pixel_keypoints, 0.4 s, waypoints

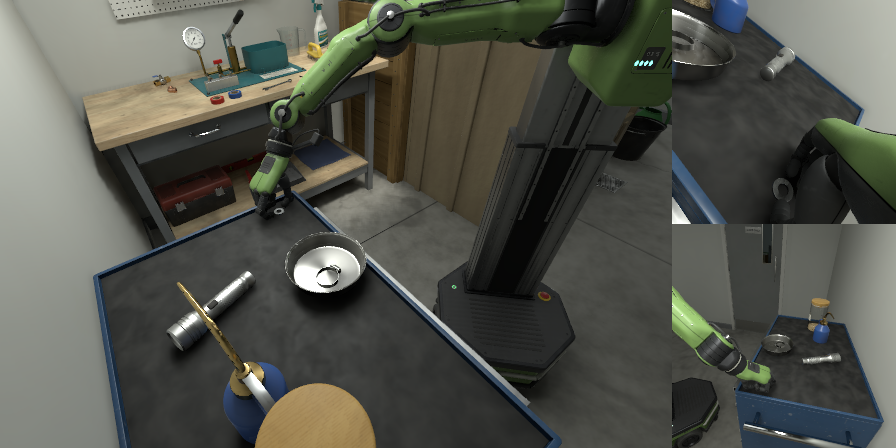R -139 -26 790, 10 78 62, -59 55 -59, 16, tips 17 25 106, 17 69 108, 6 44 74, -10 40 66. Camera 491, -6 -75 -66

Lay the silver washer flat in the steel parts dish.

R430417500446477497438487502t500504500i500495500m499500500r500500500
